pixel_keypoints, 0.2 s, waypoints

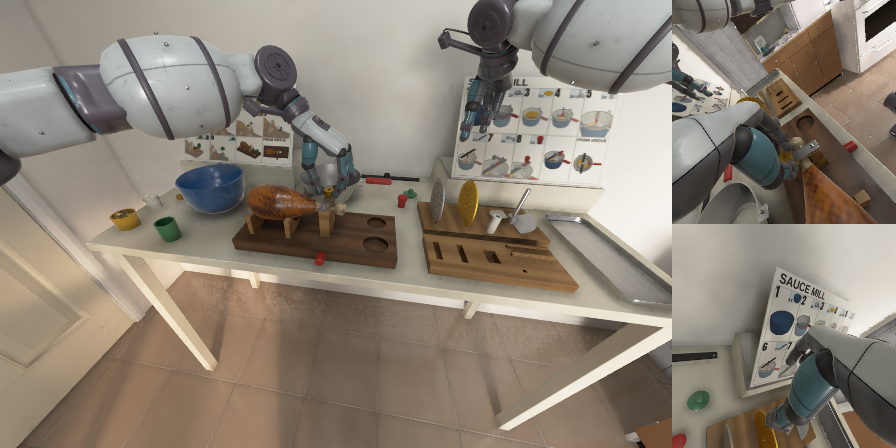R 368 -249 592, 1 81 59, 77 -38 51, 59, tips 21 4 153, 21 112 155, 9 54 93. L -19 -89 546, 1 80 60, -97 -13 19, 18, tips 30 -39 152, 33 -79 155, 8 -75 153. Base. Head 0 36. Camera 394, 0 -80 -59

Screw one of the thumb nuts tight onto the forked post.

R656277499631362503643355496t500500500i500500500m500500499 L490368499480443502503446496t494509501i500492500m502486501 B500500500 E500500
